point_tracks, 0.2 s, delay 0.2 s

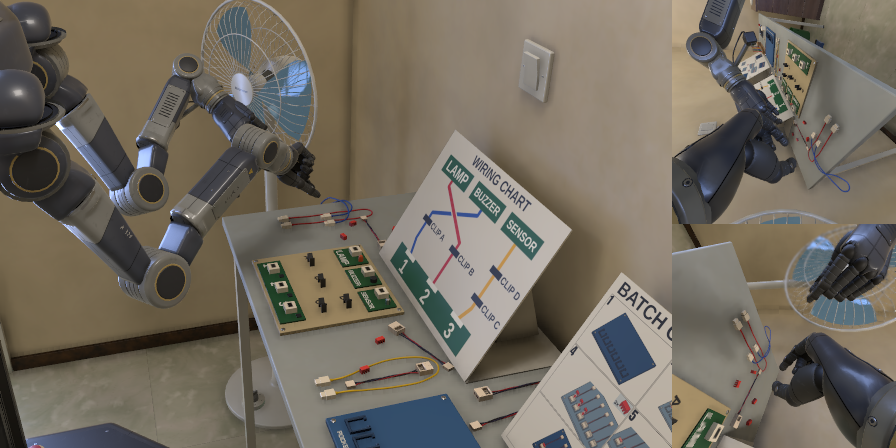R -50 -73 1565, 67 53 52, -29 -46 84, 9, tips 15 29 124, 16 64 125, 6 44 75, -10 40 66, -22 39 59. L -162 -159 1654, 69 51 51, -28 -46 84, 11, tips 15 -28 124, 15 -65 125, 6 -44 74, -10 -40 66, -21 -39 60. Base. Camera 814, 1 -88 -48
0: (270.0, 154.6, 1.503)
1: (312.8, 190.9, 1.553)
2: (309.2, 184.9, 1.578)
3: (0.015, 0.029, 0.124)
4: (0.016, 0.064, 0.125)
5: (0.006, 0.044, 0.075)
6: (-0.010, 0.040, 0.066)
7: (-0.022, 0.039, 0.059)
10: (220.0, 118.9, 1.592)
11: (260.3, 148.1, 1.667)
12: (263.1, 153.5, 1.641)
13: (0.015, -0.028, 0.124)
14: (0.015, -0.065, 0.125)
15: (0.006, -0.044, 0.074)
16: (-0.010, -0.040, 0.066)
17: (-0.021, -0.039, 0.060)
base: (0.000, 0.000, 0.000)

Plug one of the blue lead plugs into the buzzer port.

0: (275.0, 175.2, 1.571)
1: (318.8, 206.2, 1.619)
2: (315.2, 200.2, 1.644)
4: (0.015, 0.064, 0.125)
5: (0.006, 0.044, 0.074)
7: (-0.021, 0.039, 0.059)
10: (220.0, 119.0, 1.592)
11: (260.2, 148.2, 1.667)
12: (263.0, 153.5, 1.641)
13: (0.016, -0.029, 0.124)
15: (0.006, -0.043, 0.074)
17: (-0.021, -0.039, 0.059)
